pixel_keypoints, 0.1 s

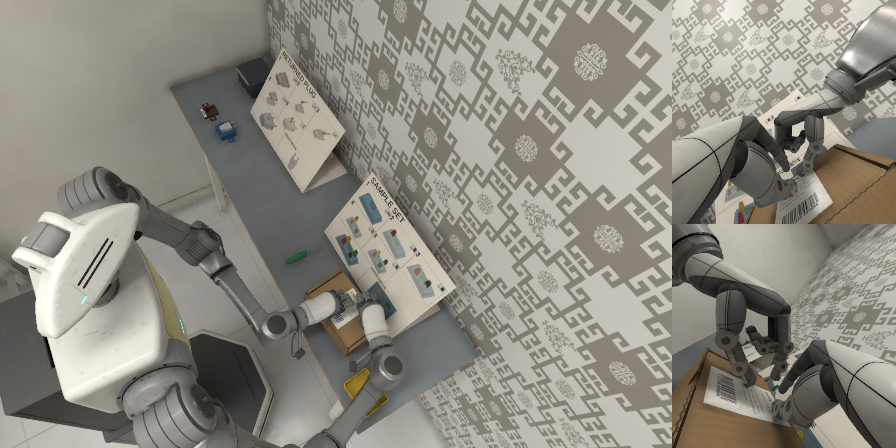R 70 231 1342, -20 -25 95, -9 -96 -27, 2, tips 17 38 134, 17 66 136, 6 47 80, -11 44 72. L 29 241 1317, 52 9 85, -71 60 37, 8, tips 16 -33 134, 17 -68 136, 7 -47 80, -11 -44 71. Base. Camera 1386, 8 -47 -88

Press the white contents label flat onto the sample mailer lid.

R532643506523628509521603503t495469502i500500500m500500500r500500500 L490625509506625510515616508t500500500i500499499m500500500r500501499 B500500500
